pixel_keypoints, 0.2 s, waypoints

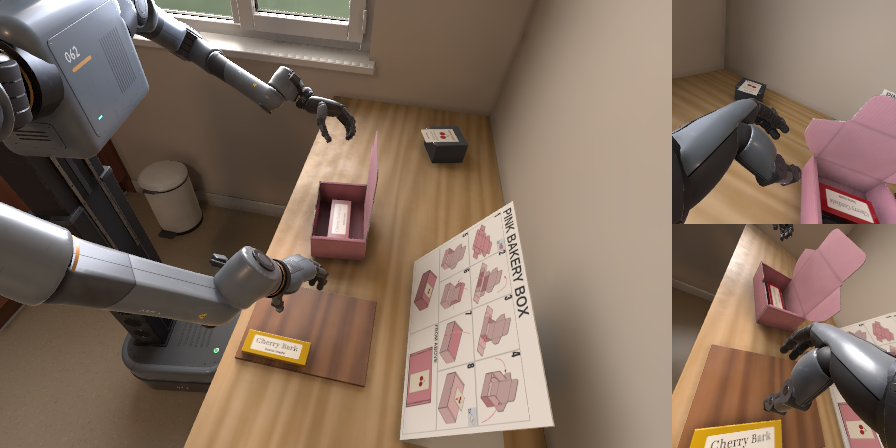R -87 142 738, -3 68 74, 61 -57 55, 72, tips 17 3 124, 28 91 125, 6 91 125, -17 91 121. L 10 -260 1023, 31 95 -7, -91 28 -30, 55, tips 16 -11 124, 27 -83 125, 6 -83 125, -16 -83 121. Base. Camera 1605, 3 -67 -74

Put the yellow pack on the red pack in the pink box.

R437588447432670442453607464t500500500i500499500m500500500r500500500 L490310501493369502513362499t500500500i500500500m500500500r500500500 B500500500
